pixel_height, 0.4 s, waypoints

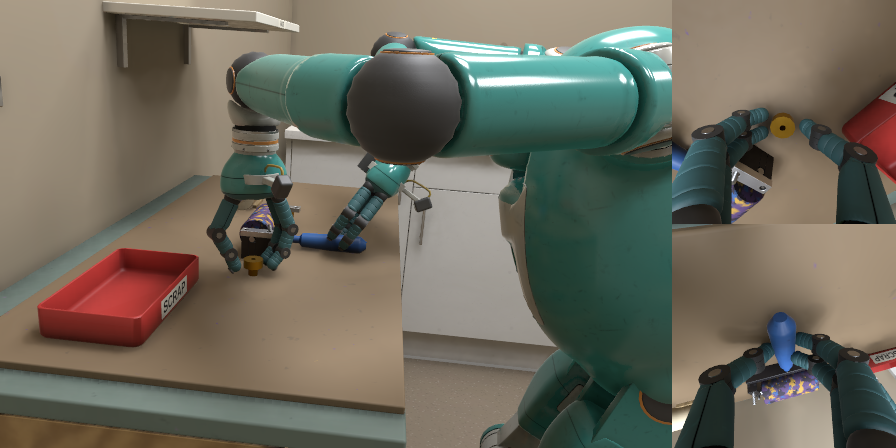R 27 275 854, -55 83 -12, -10 -21 -97, 18, tips 0 -19 145, 12 19 146, -12 15 145. L -95 276 733, 0 100 -1, -84 0 -54, 34, tips 0 26 145, 12 -25 146, -12 -25 147. Base. Camera 309, 2 29 96, 100 -7 0

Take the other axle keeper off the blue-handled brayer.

R340235034500500500485t500510497i500488496m500496499 L252230072500501500505t500504500i500496500m500496499
